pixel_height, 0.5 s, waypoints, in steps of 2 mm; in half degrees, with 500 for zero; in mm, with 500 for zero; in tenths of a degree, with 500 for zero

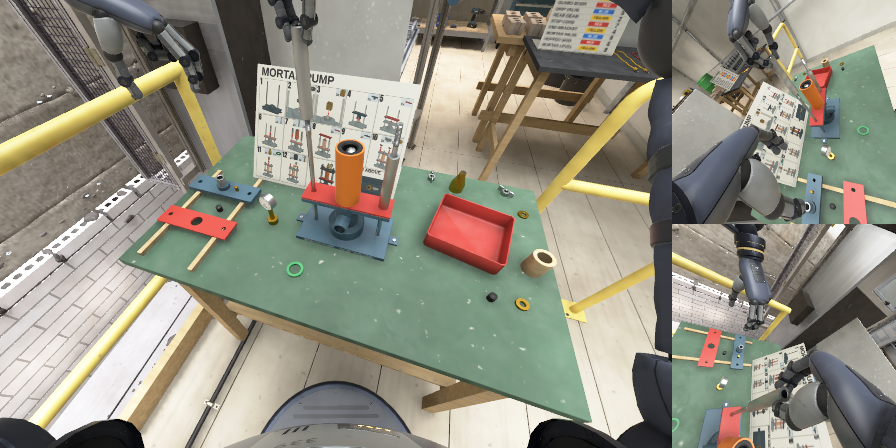R -51 95 423, 0 100 0, -67 0 74, 13, tips 15 32 124, 23 60 125, 5 60 125, -10 43 56, -22 42 51. L -279 172 435, 1 100 0, -94 1 -34, 73, tips 15 -3 124, 24 -91 126, 7 -91 125, -10 -41 66, -22 -39 60. Base. Camera 1263, 0 77 64, 100 0 0

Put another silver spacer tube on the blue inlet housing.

R306111527500500500487t502520493i498489496m501491496r500500500l500500500 L164085545500500500501t500500500i500499500m500500500r500500499l500500500 B500500500
